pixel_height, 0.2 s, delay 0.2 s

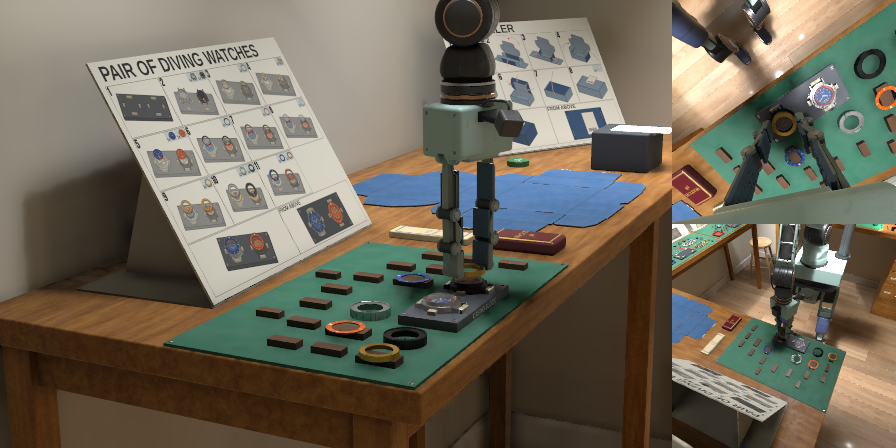R 150 343 1288, 1 100 -1, -74 0 -68, 40. Base. Camera 399, 0 23 97, 100 2 0

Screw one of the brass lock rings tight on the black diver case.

R468258051500501500494 B500500500
